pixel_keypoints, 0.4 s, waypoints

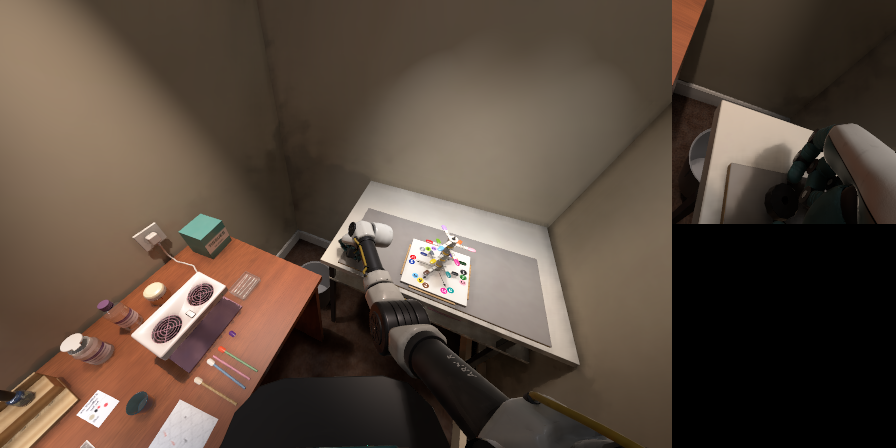R 55 122 890, 0 70 71, -66 -54 53, 21, tips 17 22 106, 17 72 107, 6 44 74, -10 40 66, -21 39 60. Base. Camera 1516, 0 -70 -72

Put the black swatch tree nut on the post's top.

R514516507515549510510543503t500505500i501492500m500500500r500500500l500500500 B500500500
